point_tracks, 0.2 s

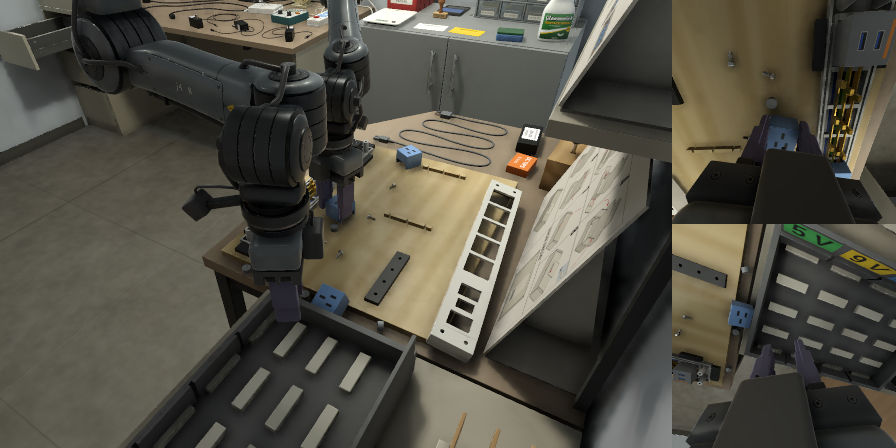R -56 90 540, 3 78 63, -1 63 -78, 31. L -1 -34 823, 3 78 63, -72 -42 56, 39. Base. Camera 531, -3 -78 -63
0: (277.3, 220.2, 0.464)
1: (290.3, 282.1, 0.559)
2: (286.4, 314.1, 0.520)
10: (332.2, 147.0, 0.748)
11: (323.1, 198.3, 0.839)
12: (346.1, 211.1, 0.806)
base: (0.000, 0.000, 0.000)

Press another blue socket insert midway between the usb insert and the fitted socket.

0: (277.2, 220.2, 0.464)
1: (290.2, 282.1, 0.559)
2: (286.2, 314.1, 0.520)
10: (332.1, 141.6, 0.741)
11: (324.7, 194.9, 0.830)
12: (344.1, 205.5, 0.803)
